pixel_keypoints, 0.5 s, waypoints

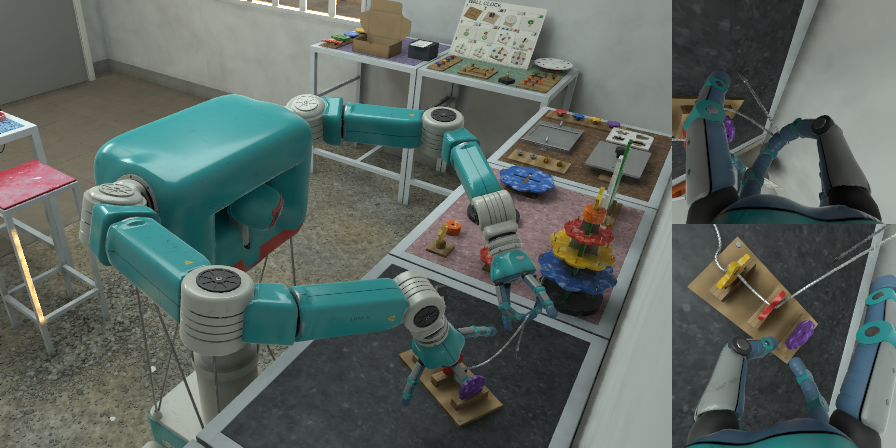R 199 251 984, 38 65 66, 47 48 -74, 22, tips 0 -18 123, 96 0 108, 0 18 123, -96 0 108. L 350 174 1034, 23 94 -26, 95 -15 27, 0, tips 0 4 112, 75 0 121, 0 -4 113, -75 0 122. Base. Camera 817, 3 -85 -53

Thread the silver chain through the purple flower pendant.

R601671484613714484626735487t500500500i499500501m500499500r500500500 L670548500t500493494i500500500m500511492r500500500 B500500500
